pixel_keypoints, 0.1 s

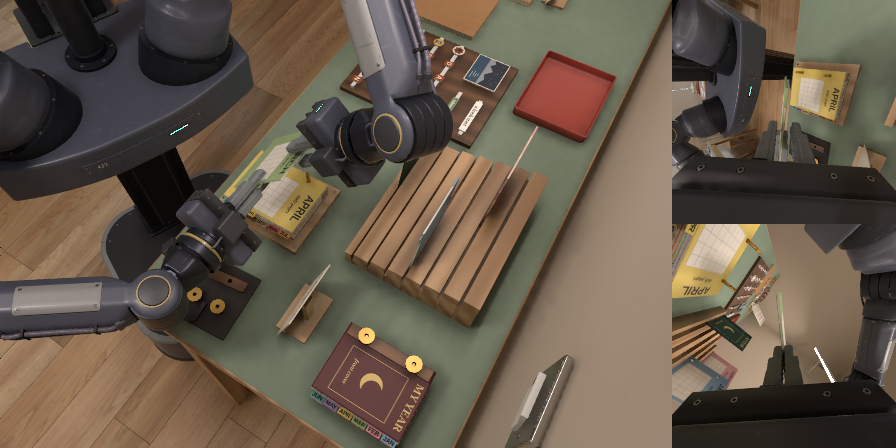R -113 -65 800, 53 -74 41, -61 -67 -42, 2. L -48 -101 769, -59 2 81, 61 67 43, 18. Base. Camera 1654, -1 -49 -87

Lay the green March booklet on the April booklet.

R373524502426440501419427503 L518375497 B500500500
